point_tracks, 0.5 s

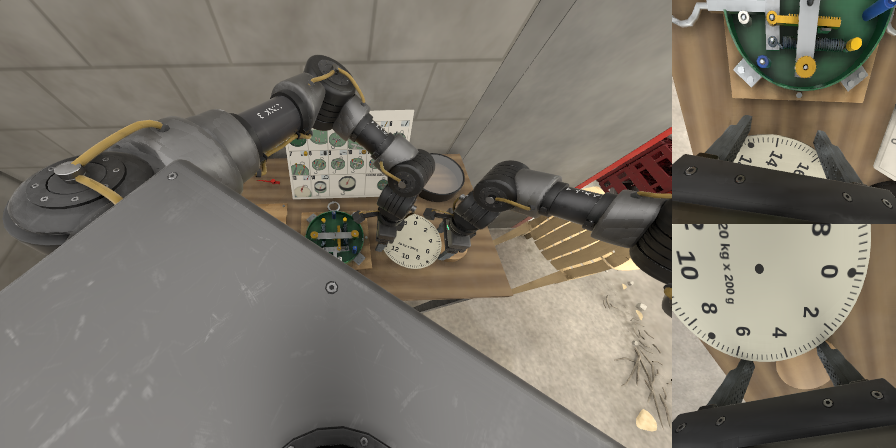R 327 60 695, 1 46 89, 14 -88 45, 80. L 140 35 710, -2 45 89, 15 -88 44, 81. Base. Head 34 63. Camera 725, 0 -45 -89
0: (458.8, 225.0, 0.589)
1: (441.5, 257.7, 0.673)
2: (439.1, 227.9, 0.718)
10: (387.7, 216.3, 0.602)
11: (380.2, 220.3, 0.732)
12: (378.0, 249.1, 0.687)
base: (0.000, 0.000, 0.000)
head: (0.599, 1.101)

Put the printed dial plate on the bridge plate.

0: (457.7, 224.6, 0.588)
1: (439.8, 257.2, 0.673)
2: (437.8, 227.5, 0.718)
10: (389.0, 216.2, 0.600)
11: (381.5, 220.4, 0.730)
12: (379.7, 249.2, 0.685)
base: (0.000, 0.000, 0.034)
head: (0.598, 1.100)
